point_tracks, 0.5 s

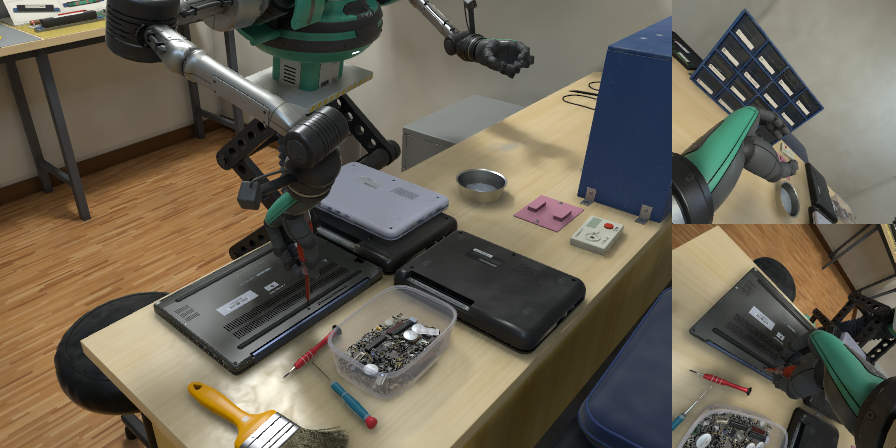R -43 61 855, 30 86 41, -66 -12 74, 10, tips 16 33 124, 24 58 125, 6 57 124, -10 44 56, -22 42 50. L 373 -357 1316, -19 53 -83, -98 -5 20, 42, tips 15 -18 124, 23 -75 126, 6 -75 125, -10 -40 66, -21 -39 60. Base. Camera 584, -2 -86 -51
0: (275.5, 191.4, 0.806)
1: (311.3, 268.1, 0.844)
2: (298.3, 264.4, 0.866)
3: (0.016, 0.033, 0.124)
4: (0.024, 0.058, 0.125)
5: (0.006, 0.057, 0.124)
6: (-0.010, 0.044, 0.056)
7: (-0.022, 0.042, 0.050)
10: (504.2, 43.9, 1.416)
11: (491.7, 59.2, 1.322)
12: (521.0, 59.3, 1.310)
13: (0.015, -0.018, 0.124)
14: (0.023, -0.075, 0.126)
15: (0.006, -0.075, 0.125)
16: (-0.010, -0.040, 0.066)
17: (-0.021, -0.039, 0.060)
base: (0.000, 0.000, 0.000)

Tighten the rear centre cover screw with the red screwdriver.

0: (276.3, 204.8, 0.775)
1: (309.6, 264.4, 0.854)
2: (296.1, 270.2, 0.852)
3: (0.017, 0.049, 0.119)
4: (0.022, 0.048, 0.121)
5: (0.006, 0.052, 0.122)
7: (-0.021, 0.042, 0.050)
10: (504.2, 43.9, 1.416)
11: (491.7, 59.2, 1.323)
12: (521.1, 59.3, 1.311)
13: (0.015, -0.018, 0.125)
16: (-0.010, -0.041, 0.066)
